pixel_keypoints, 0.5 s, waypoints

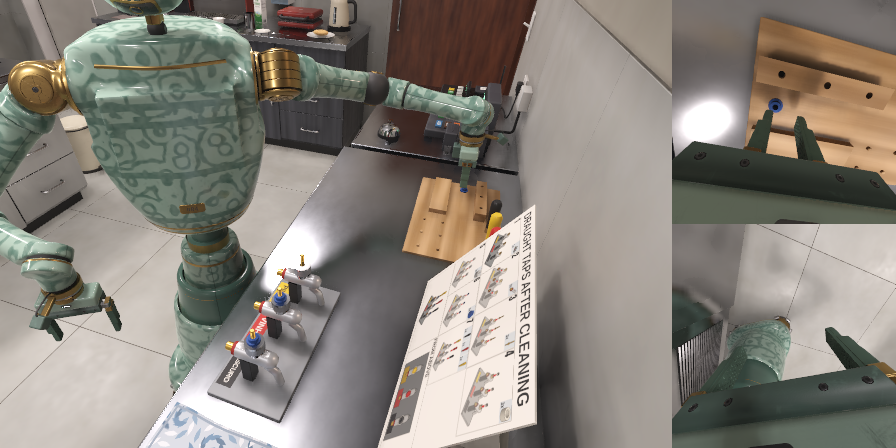R -556 237 877, -2 79 61, -97 13 -20, 110. L 386 -131 1176, 4 81 59, -31 57 -76, 31. Base. Camera 1561, 2 -79 -61

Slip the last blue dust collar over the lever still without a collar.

R232601500 L635383515628443514629431514 B500500500
